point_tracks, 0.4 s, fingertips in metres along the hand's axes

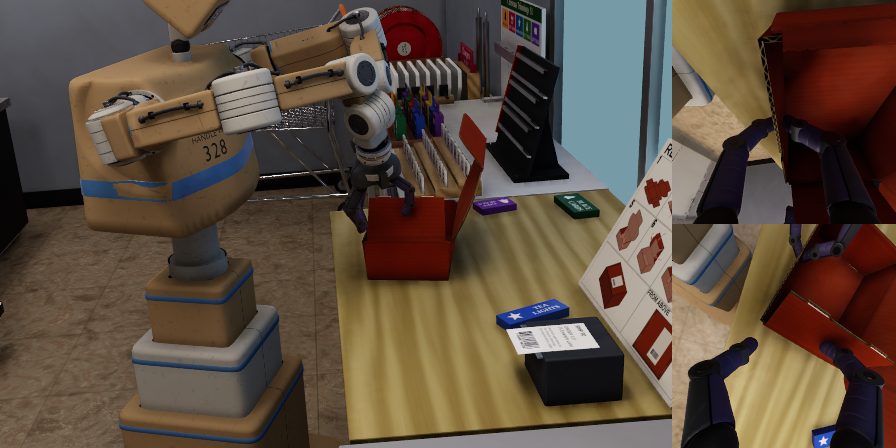R 83 -9 1597, 11 74 66, 92 -32 21, 72, tips 0 -39 146, 0 50 144. L 84 8 1774, 0 100 0, 98 0 -22, 0, tips 0 4 144, 0 -8 146. Base. Camera 669, -7 -94 -34
0: (374.3, 167.3, 1.517)
1: (356.9, 226.2, 1.587)
2: (402.3, 210.1, 1.606)
3 thumb: (0.000, -0.039, 0.146)
4 index: (0.000, 0.050, 0.144)
10: (375.9, 168.6, 1.774)
11: (380.4, 226.9, 1.772)
12: (370.9, 226.8, 1.777)
13 thumb: (0.000, 0.004, 0.144)
14 index: (0.000, -0.008, 0.146)
base: (0.000, 0.000, 0.000)

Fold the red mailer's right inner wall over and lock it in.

0: (380.2, 161.2, 1.558)
1: (376.7, 231.0, 1.580)
2: (404.4, 208.4, 1.641)
3 thumb: (0.000, -0.040, 0.146)
4 index: (0.000, 0.048, 0.145)
10: (376.2, 169.6, 1.775)
11: (380.8, 227.9, 1.773)
12: (371.2, 227.9, 1.778)
13 thumb: (0.000, -0.023, 0.127)
14 index: (0.000, 0.034, 0.114)
